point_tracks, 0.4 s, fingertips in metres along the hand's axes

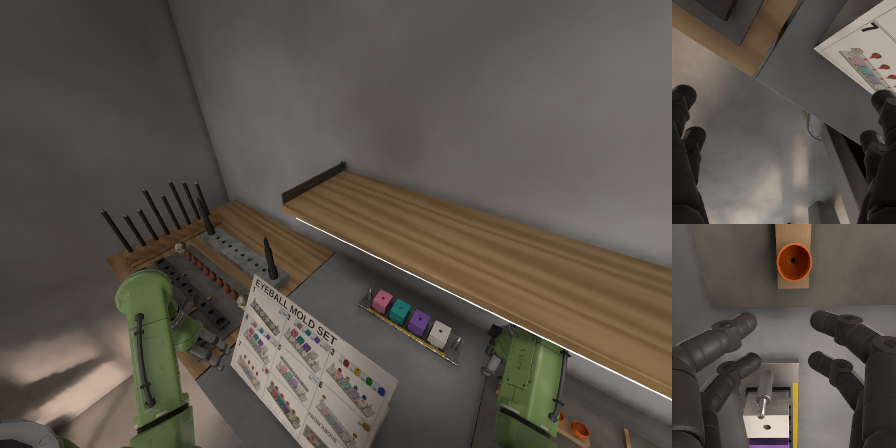R 419 371 620, 0 80 60, -60 48 -64, 39, tips 18 -28 146, 18 28 147, -18 28 146, -18 -28 147. L -353 330 587, 0 81 59, 100 4 -6, 126, tips 18 74 147, 18 -74 147, -18 -74 147, -18 74 147. Base. Camera 750, 0 -81 -59
0: (514.5, 340.9, 0.548)
1: (495.8, 354.1, 0.639)
2: (491.8, 373.5, 0.601)
3 thumb: (0.018, -0.028, 0.146)
4 index: (0.018, 0.028, 0.147)
5 middle: (-0.018, 0.028, 0.146)
6 ring: (-0.018, -0.028, 0.147)
10: (174.1, 329.2, 0.516)
11: (222.0, 357.2, 0.583)
12: (165.8, 352.7, 0.592)
13 thumb: (0.018, 0.074, 0.147)
14 index: (0.018, -0.074, 0.147)
15 middle: (-0.018, -0.074, 0.147)
16 ring: (-0.018, 0.074, 0.147)
base: (0.000, 0.000, 0.000)

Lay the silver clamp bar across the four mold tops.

0: (569.2, 383.1, 0.481)
1: (539.9, 391.6, 0.571)
2: (538.5, 416.2, 0.533)
3 thumb: (0.018, -0.028, 0.147)
5 middle: (-0.018, 0.028, 0.147)
10: (174.2, 329.2, 0.516)
11: (222.0, 357.3, 0.583)
12: (165.8, 352.7, 0.591)
